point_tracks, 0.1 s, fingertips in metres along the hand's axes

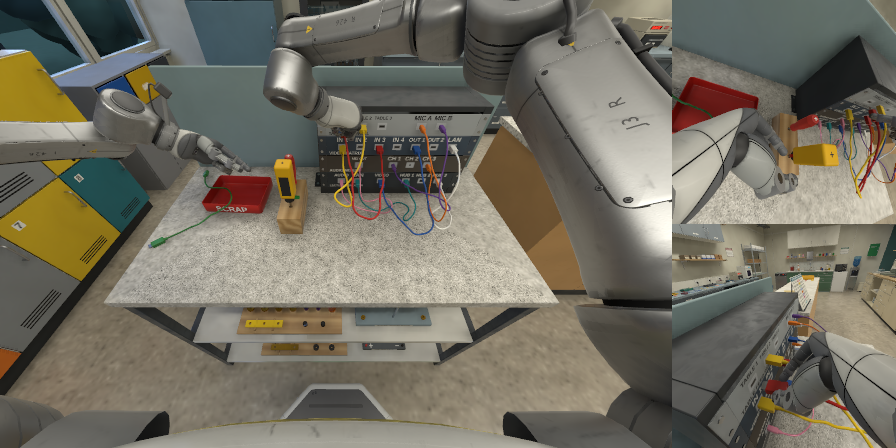R 21 -251 611, 0 10 100, 100 -1 0, 5, tips 16 37 134, 17 68 135, 7 49 68, -11 47 60. L -240 -144 571, 85 52 11, 0 21 -98, 17, tips 15 -27 134, 16 -74 136, 7 -47 80, -11 -43 71. Base. Head 0 48. Camera 1411, 0 -67 -75
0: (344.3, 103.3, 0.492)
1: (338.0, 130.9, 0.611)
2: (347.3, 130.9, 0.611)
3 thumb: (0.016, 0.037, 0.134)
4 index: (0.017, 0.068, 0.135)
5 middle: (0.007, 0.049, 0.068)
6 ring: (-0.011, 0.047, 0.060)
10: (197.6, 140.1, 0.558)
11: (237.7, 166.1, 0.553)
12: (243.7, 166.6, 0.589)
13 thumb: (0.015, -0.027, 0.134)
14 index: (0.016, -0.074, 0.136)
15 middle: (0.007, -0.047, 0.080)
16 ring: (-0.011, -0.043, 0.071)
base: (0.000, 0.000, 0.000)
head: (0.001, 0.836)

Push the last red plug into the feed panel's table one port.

0: (344.0, 102.8, 0.493)
1: (338.9, 130.5, 0.613)
2: (346.2, 130.5, 0.613)
3 thumb: (0.017, 0.052, 0.129)
4 index: (0.019, 0.054, 0.131)
10: (197.5, 140.1, 0.557)
11: (237.6, 166.1, 0.552)
12: (243.7, 166.6, 0.589)
13 thumb: (0.014, -0.026, 0.134)
14 index: (0.016, -0.075, 0.136)
15 middle: (0.006, -0.047, 0.081)
head: (0.001, 0.833)
